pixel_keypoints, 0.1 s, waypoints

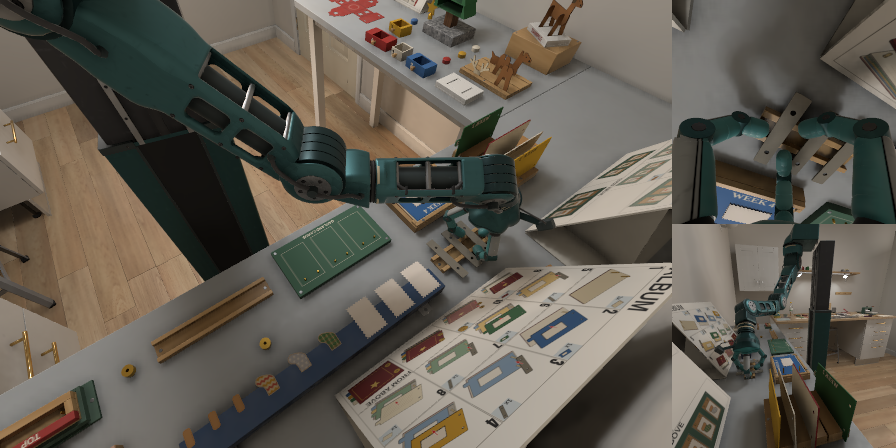R 292 36 701, 0 57 82, -84 44 -31, 36, tips 0 -27 136, 23 13 136, -23 13 136. Base. Camera 607, -1 -57 -82

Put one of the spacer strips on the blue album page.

R655472502641515500626531503t500504500i497498500m503498500 B501500500
